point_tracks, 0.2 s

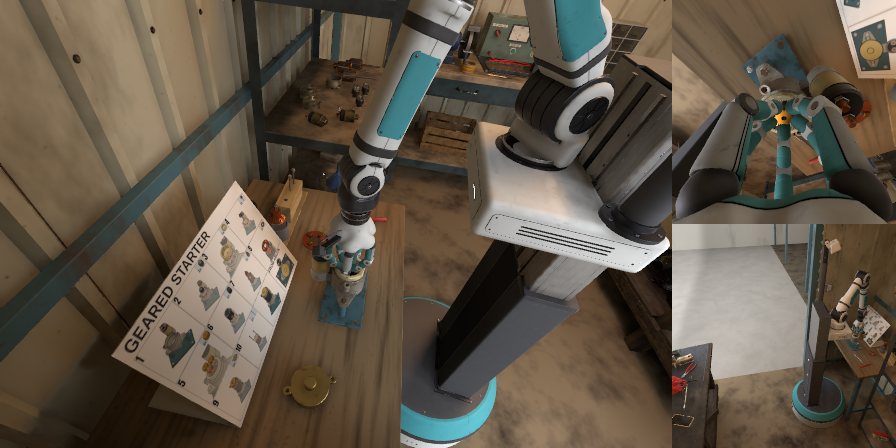R 25 91 717, -8 72 69, 13 -68 72, 17, tips 0 -17 146, 16 -5 147, 10 13 146, -9 13 146, -15 -5 147. Camera 1498, 8 -71 -70
0: (352.0, 225.4, 0.634)
1: (345.0, 268.3, 0.704)
2: (346.6, 256.2, 0.730)
3: (0.000, -0.017, 0.146)
4: (0.016, -0.005, 0.147)
5: (0.010, 0.013, 0.146)
6: (-0.009, 0.013, 0.146)
7: (-0.015, -0.005, 0.147)

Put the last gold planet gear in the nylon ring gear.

0: (351.3, 228.6, 0.641)
1: (344.7, 268.3, 0.716)
2: (345.7, 261.1, 0.732)
3: (0.000, -0.011, 0.142)
4: (0.007, -0.002, 0.142)
5: (0.005, 0.006, 0.142)
6: (-0.004, 0.006, 0.142)
7: (-0.005, -0.001, 0.141)
